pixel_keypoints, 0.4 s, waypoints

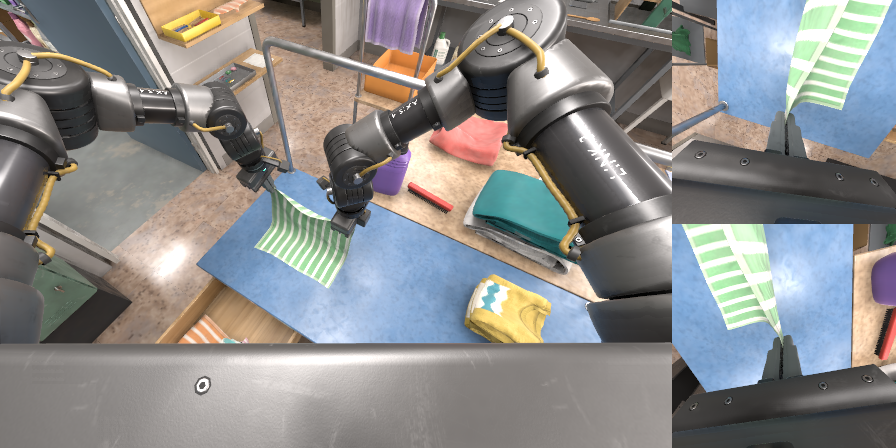R 39 7 681, 5 38 92, 49 -81 31, 2. L -194 -108 753, 10 38 92, -49 82 -29, 2. Base. Head 0 58. Camera 1624, 0 -53 -85

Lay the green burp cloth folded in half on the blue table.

R518474561515506553521493554 L427414554438451548443439549 B500500500 E500500
